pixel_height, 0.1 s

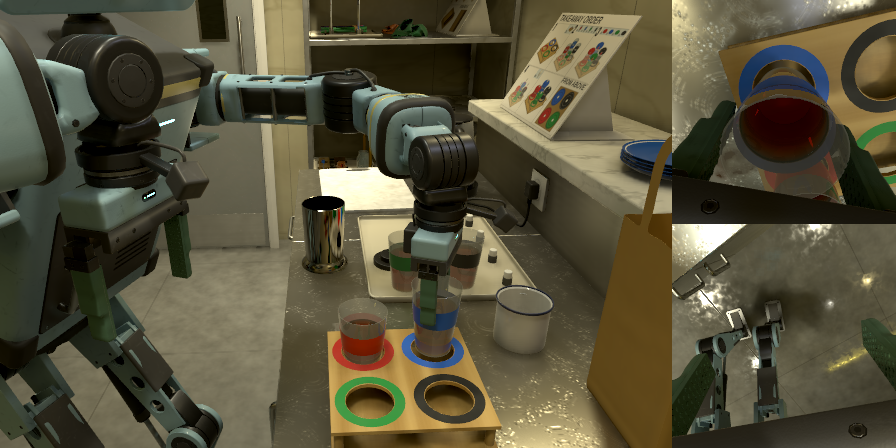R -193 262 440, 0 100 0, -32 0 -95, 110. L 136 394 629, 1 100 -1, -39 -1 -92, 70. Base. Camera 517, -1 40 92, 100 1 0

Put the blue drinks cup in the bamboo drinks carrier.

R145293255 L433313102500500500492 B500500500
